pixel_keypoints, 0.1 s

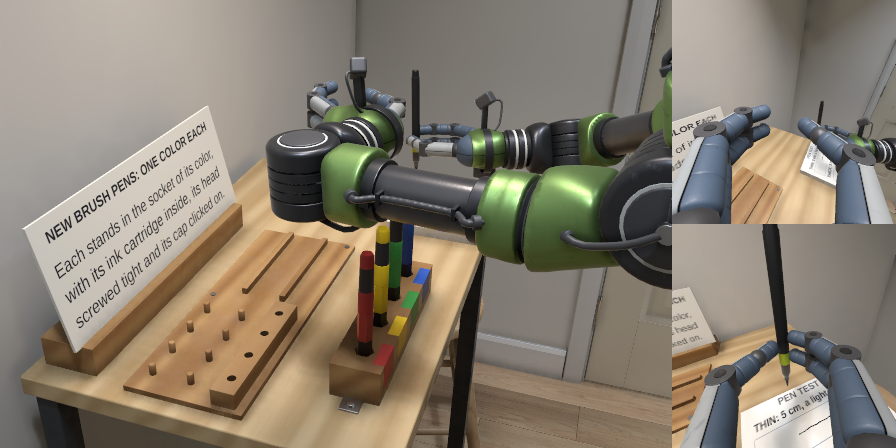R 135 -136 1244, -77 -18 61, 64 -29 71, 8, tips 0 -14 145, 12 12 146, -12 12 146. L 19 -156 960, -10 -47 88, 100 -4 9, 30, tips 0 24 145, 12 -23 147, -12 -23 147. Base. Camera 585, 1 -88 -47

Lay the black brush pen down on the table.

R612369486550375503559374497t500508497i500493497m500494498 L526364500532310500496311500t500500500i500500500m500500500 B500500500
